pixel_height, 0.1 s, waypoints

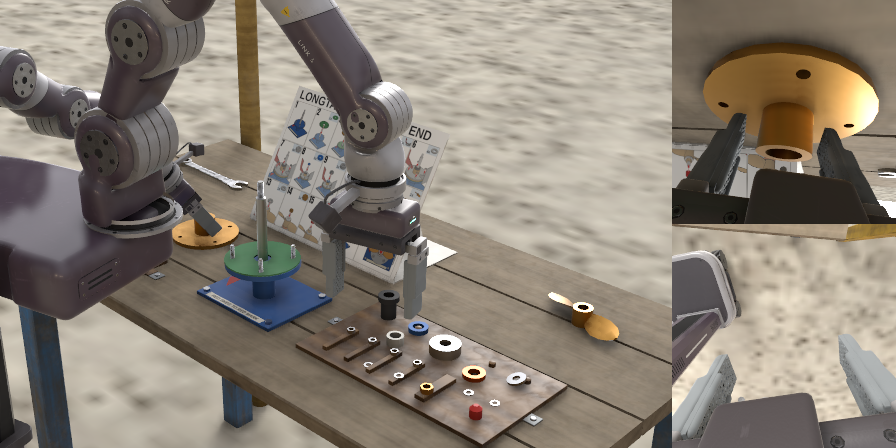R 44 608 1113, 0 100 0, 87 0 -50, 94. L -269 922 2006, 52 81 27, -46 -1 89, 66. Base. Camera 945, 0 42 91, 100 0 0

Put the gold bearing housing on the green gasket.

R372294337500500500500 L206221023500500501448 B500499500
